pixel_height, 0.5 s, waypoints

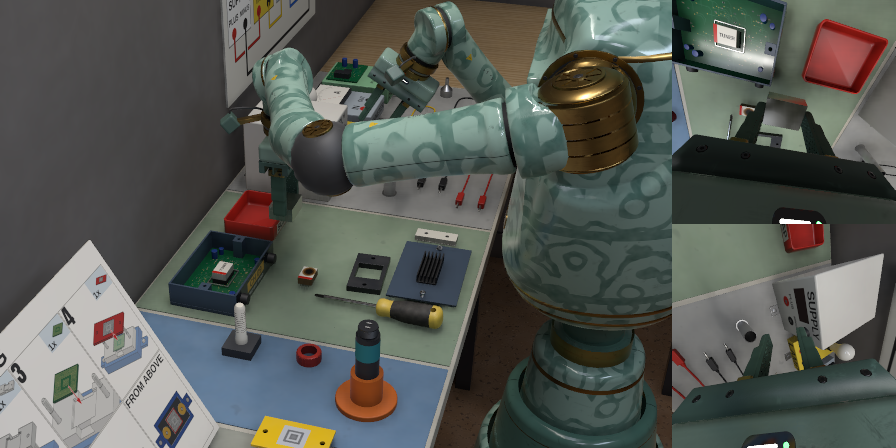R 74 756 1578, -48 87 14, -83 -50 26, 35. L -75 794 1367, 0 100 1, 28 -1 96, 50. Base. Camera 900, 0 52 85, 100 -1 0

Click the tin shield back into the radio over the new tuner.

R375120144 L227232086499501500490 B500500500
